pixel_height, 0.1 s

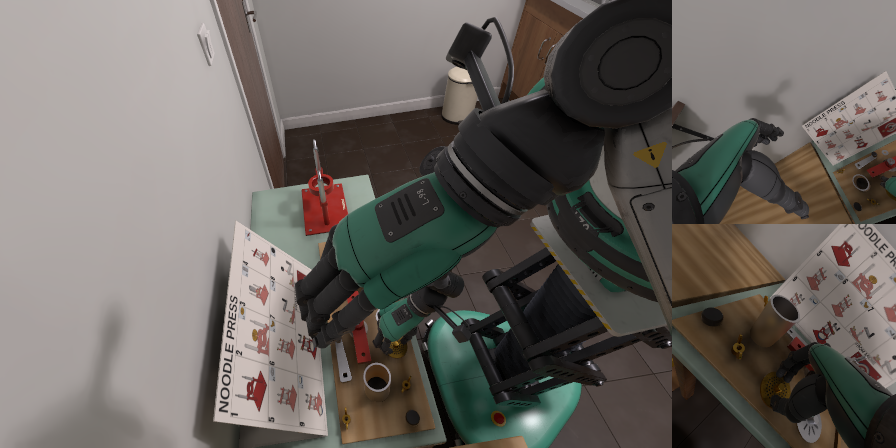R 75 809 309, -1 100 0, -94 -1 -35, 26, tips 15 26 124, 24 67 125, 7 67 125, -10 40 66, -21 39 60. L 16 276 156, 0 100 0, 99 0 17, 96, tips 15 12 123, 21 -106 124, 4 -106 125, -13 -107 122, -28 -104 102. Base. Camera 837, -7 75 65, 100 9 0

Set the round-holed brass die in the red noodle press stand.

R395343029500500500493t500506500i500496500m500496500r500500499l500500500 L378289562 B500500500
